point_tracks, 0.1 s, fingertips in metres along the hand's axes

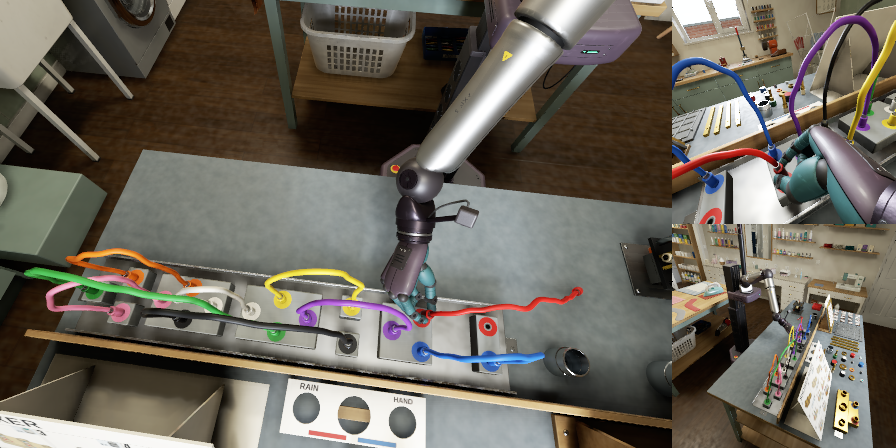R 163 159 547, 49 77 41, -74 61 -29, 2, tips 14 35 124, 16 58 125, 7 45 62, -10 43 56, -22 42 51. Base. Camera 1506, 1 -42 -91
0: (399.0, 263.4, 0.498)
1: (429.7, 307.4, 0.551)
2: (421.7, 315.9, 0.544)
3 thumb: (0.014, 0.035, 0.124)
4 index: (0.016, 0.058, 0.125)
5 middle: (0.007, 0.045, 0.062)
6 ring: (-0.010, 0.043, 0.056)
7 little: (-0.022, 0.042, 0.051)
base: (0.000, 0.000, 0.000)

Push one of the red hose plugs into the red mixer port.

0: (399.3, 265.4, 0.503)
1: (429.6, 309.0, 0.555)
2: (422.2, 317.0, 0.549)
3 thumb: (0.023, 0.070, 0.106)
4 index: (0.023, 0.024, 0.106)
6 ring: (-0.010, 0.044, 0.055)
7 little: (-0.021, 0.041, 0.051)
